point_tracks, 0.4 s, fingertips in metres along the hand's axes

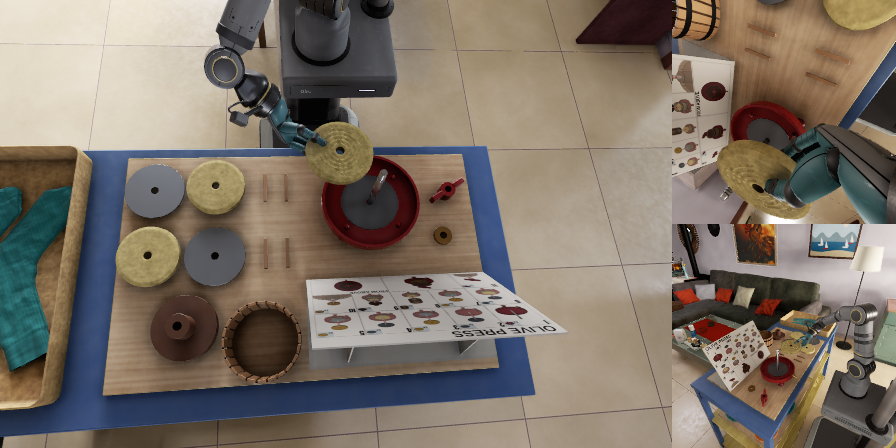R -29 -149 749, 92 39 -5, -8 31 95, 12, tips 13 26 104, 19 50 105, 4 51 105. Base. Camera 1692, 9 -31 -95
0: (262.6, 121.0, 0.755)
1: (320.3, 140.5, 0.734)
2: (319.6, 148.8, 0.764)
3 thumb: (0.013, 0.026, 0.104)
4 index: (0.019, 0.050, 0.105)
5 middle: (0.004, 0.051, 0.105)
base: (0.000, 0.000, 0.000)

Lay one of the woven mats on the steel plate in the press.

0: (290.2, 128.3, 0.700)
1: (355.0, 145.7, 0.685)
2: (353.9, 151.3, 0.704)
3 thumb: (0.015, 0.045, 0.097)
4 index: (0.017, 0.039, 0.100)
5 middle: (0.003, 0.046, 0.103)
base: (0.000, 0.000, -0.001)
